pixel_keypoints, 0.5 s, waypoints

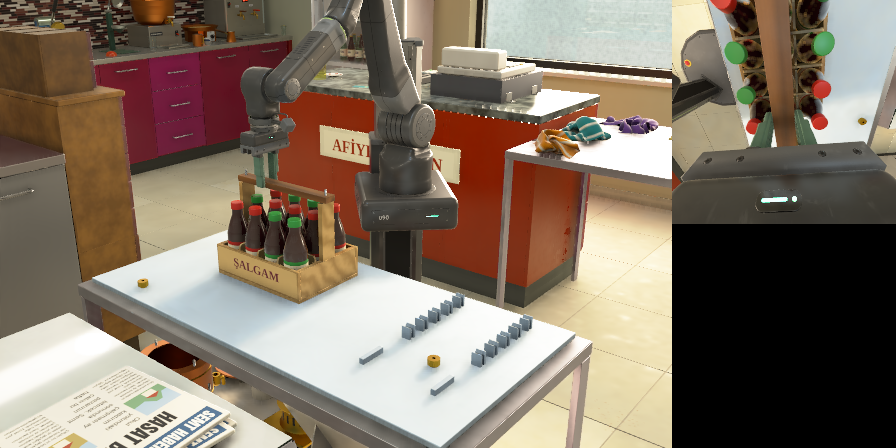R -162 -102 1720, 2 94 34, -67 26 -70, 29. Base. Camera 724, -2 -94 -34

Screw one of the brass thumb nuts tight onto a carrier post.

R427354498440424501420433495 B500500500
